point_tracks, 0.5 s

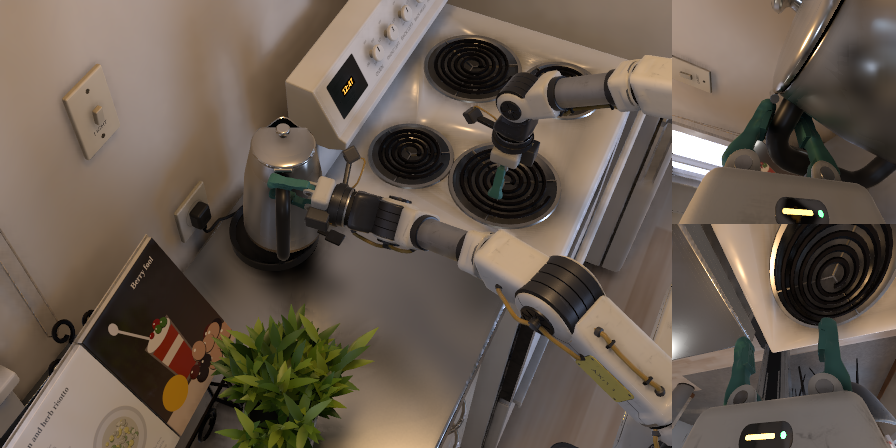R 300 -86 1509, 2 60 80, 46 -72 52, 72. L -92 -58 1345, -95 -28 14, 0 45 89, 19. Camera 1290, -2 -60 -80
0: (513.4, 128.3, 1.413)
1: (494.0, 192.5, 1.485)
2: (512.7, 157.1, 1.533)
10: (348.8, 207.1, 1.328)
11: (277.5, 192.2, 1.362)
12: (276.0, 180.2, 1.327)

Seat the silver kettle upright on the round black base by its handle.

0: (513.7, 128.3, 1.412)
1: (494.3, 192.6, 1.485)
2: (513.0, 157.1, 1.532)
10: (327.2, 207.8, 1.339)
11: (258.1, 186.6, 1.367)
12: (257.0, 180.7, 1.349)
